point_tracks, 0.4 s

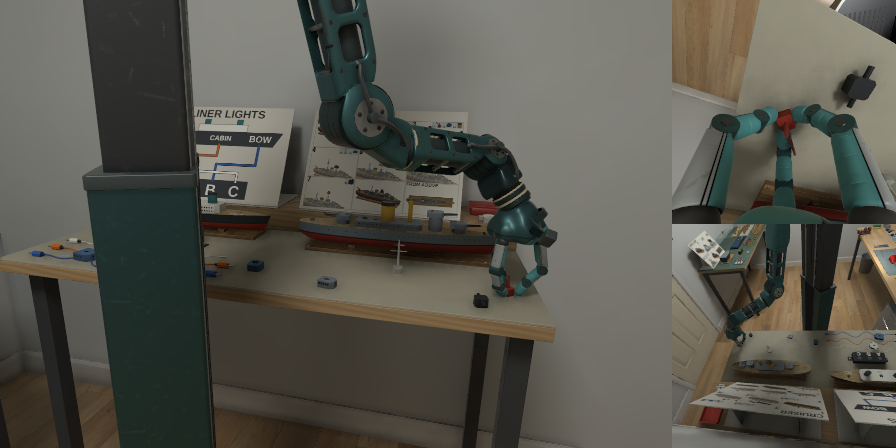R 319 115 788, -2 97 26, -92 -12 36, 20, tips 0 -17 153, 16 9 153, -16 9 153. Base. Camera 322, 2 -97 -26
0: (516.4, 222.2, 0.757)
1: (519.7, 287.0, 0.780)
2: (496.4, 283.4, 0.795)
3: (0.000, -0.017, 0.153)
4: (0.016, 0.009, 0.153)
5: (-0.016, 0.009, 0.153)
base: (0.000, 0.000, 0.000)

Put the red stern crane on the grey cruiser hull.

0: (516.1, 220.3, 0.756)
1: (514.6, 284.4, 0.783)
2: (501.9, 282.5, 0.791)
3: (0.000, -0.002, 0.146)
4: (0.000, 0.000, 0.143)
5: (0.001, -0.001, 0.143)
